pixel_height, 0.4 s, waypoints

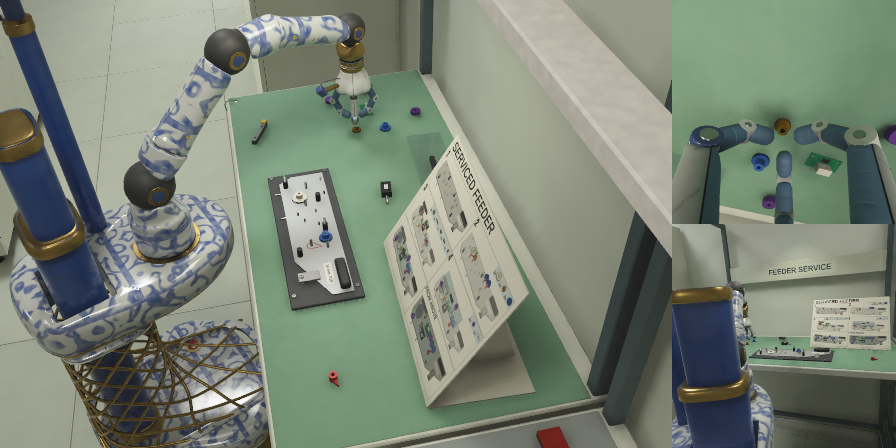R -20 1058 1566, 0 100 -1, -1 1 100, 25, tips 0 -20 132, 18 10 133, -17 10 133. Base. Camera 1093, -4 67 74, 100 7 0

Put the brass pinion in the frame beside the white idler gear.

R356127008501499500501t500502500i499500500m501499500 B500500500
